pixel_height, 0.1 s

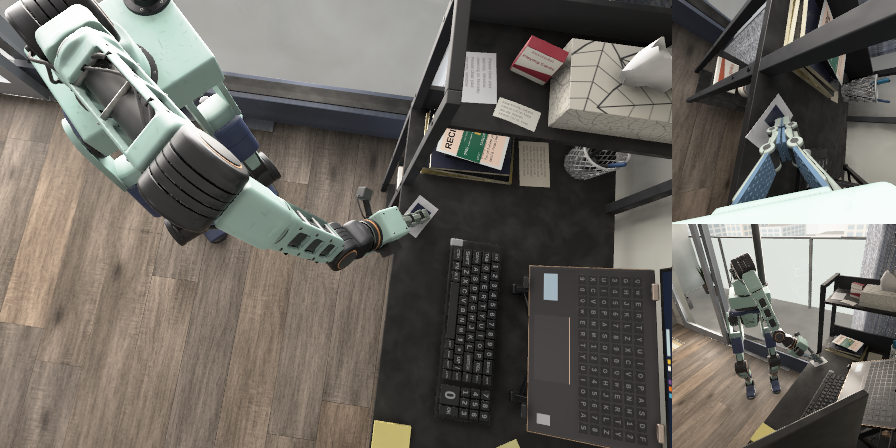R 193 967 207, 68 65 33, 58 -76 29, 0. Camera 986, 0 98 19, 100 0 0

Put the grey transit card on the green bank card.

R411220011500500502500
